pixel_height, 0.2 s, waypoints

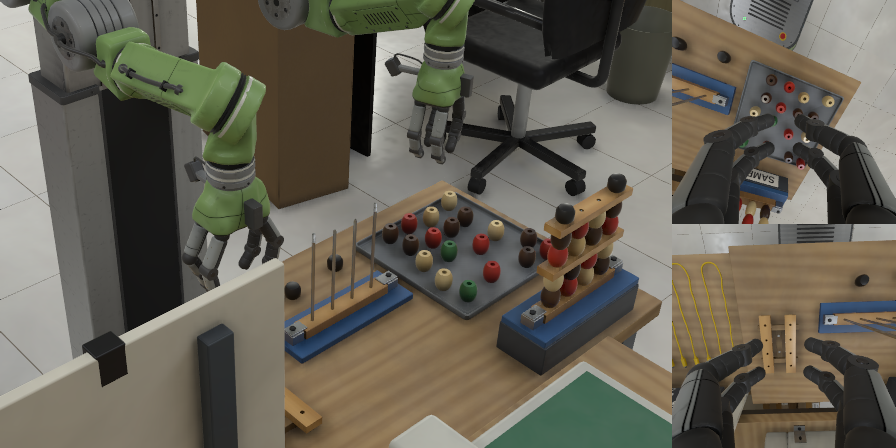R -110 827 1082, 0 100 1, 74 0 67, 46, tips 18 -31 146, 18 31 147, -18 31 147, -18 -31 147. L 178 833 1434, 0 100 1, 46 -1 89, 22, tips 18 19 147, 18 -19 147, -18 -19 147, -18 19 147. Base. Camera 1019, 1 57 82, 100 -3 0

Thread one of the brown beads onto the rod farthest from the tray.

R233275192499500500501t500500500i500501501m500501501r500500501 L428154174499549500501t500500501i500500500m500500500r500500500 B500500500
